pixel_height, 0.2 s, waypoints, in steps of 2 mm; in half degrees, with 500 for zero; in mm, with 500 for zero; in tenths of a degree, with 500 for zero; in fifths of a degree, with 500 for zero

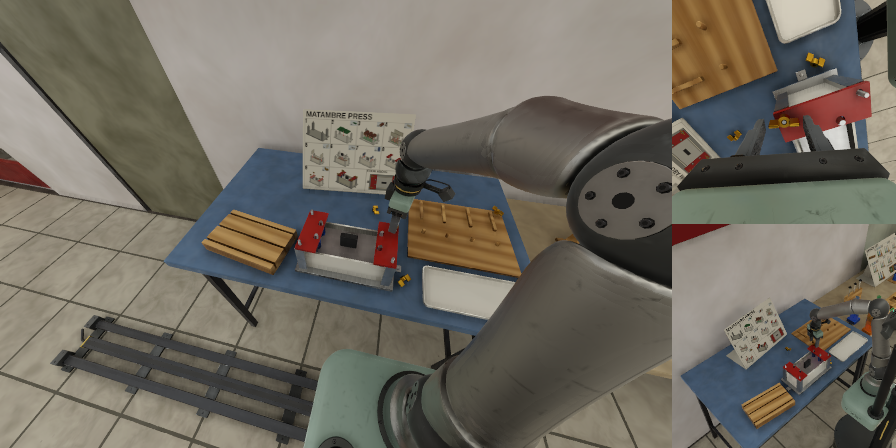R 170 474 414, 0 100 0, -47 0 -88, 54. Base. Head 12 50. Camera 1448, 0 76 65, 100 0 0

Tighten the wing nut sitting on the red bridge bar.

R401222487500497500500 B500500500
